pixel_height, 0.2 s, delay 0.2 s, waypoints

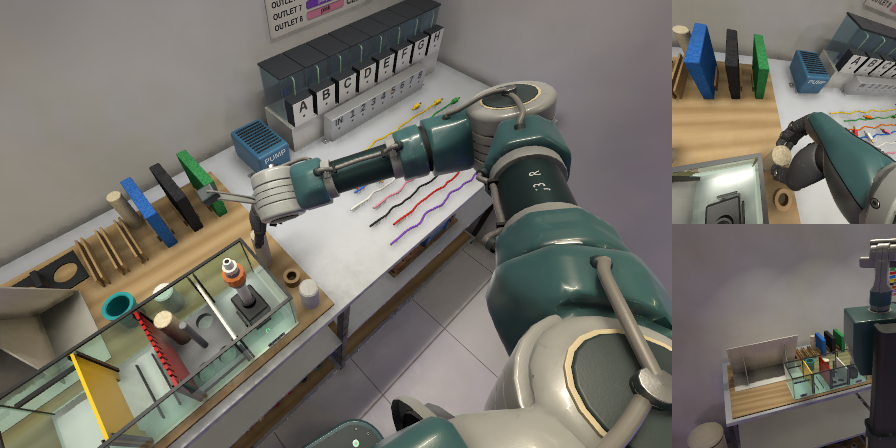R -160 573 380, -24 95 -20, -15 17 98, 26, tips 15 25 124, 24 66 125, 6 67 125, -10 41 57, -21 40 52. Base. Head -28 54. Camera 703, 0 82 58, 100 0 0

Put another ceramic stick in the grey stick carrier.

R251211207500500500486t502515496i499492498m500492497r500502499l501500500 B500501500 E495499
